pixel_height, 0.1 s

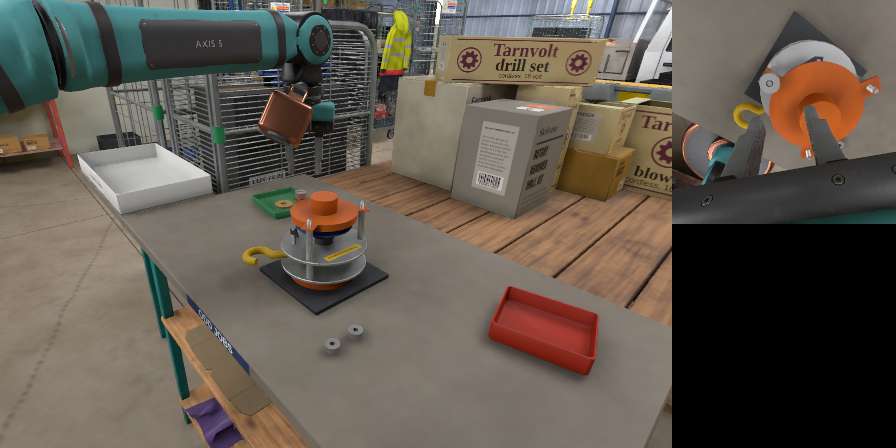R -56 230 725, 1 100 0, 100 -1 -2, 40. Base. Camera 454, 1 43 90, 100 -2 0

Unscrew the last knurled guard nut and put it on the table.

R300171207500538501500 B500500500
